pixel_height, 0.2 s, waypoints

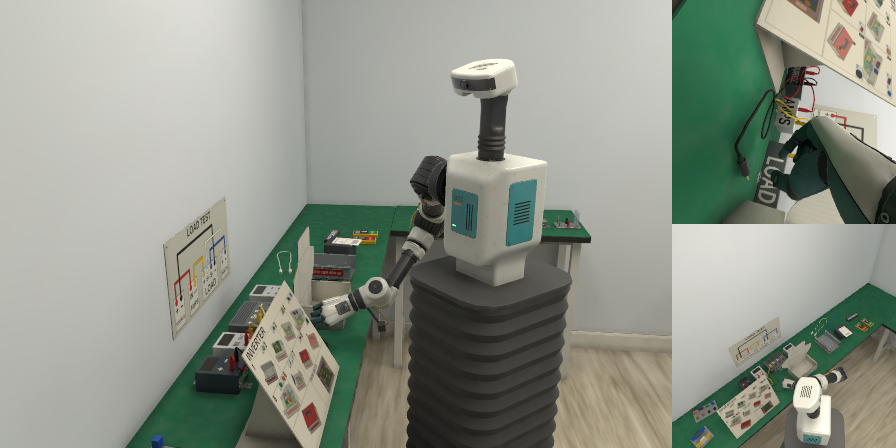R -74 860 1730, -68 55 49, -62 -6 -78, 9, tips 15 30 124, 15 64 126, 6 44 74, -10 40 66, -21 39 59. Base. Camera 920, 0 30 96, 100 1 0

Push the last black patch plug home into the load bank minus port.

R314325055502497499501t500499500i500500500m500500500r500500500l500500499 B500500500
